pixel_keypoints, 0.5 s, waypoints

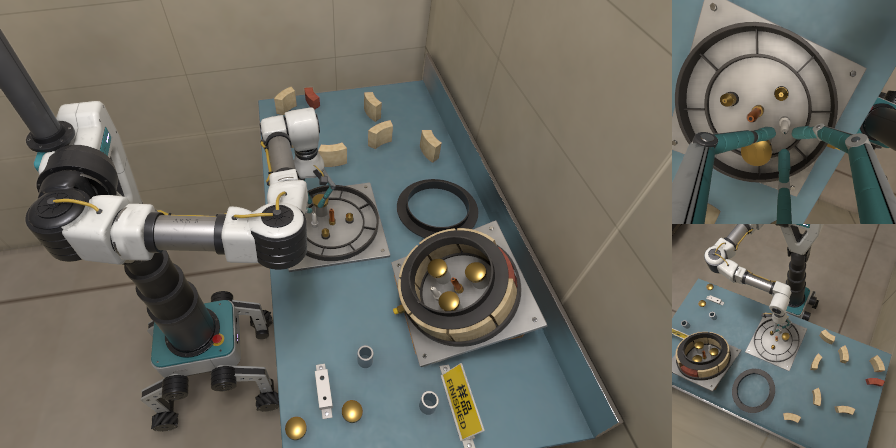R -67 -56 1297, 4 62 78, -100 6 1, 24, tips 0 -19 200, 16 9 200, -16 10 199. Base. Camera 1086, -4 -62 -78

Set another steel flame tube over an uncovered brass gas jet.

R479435453492478457473480457t500495500i505502500m495503500
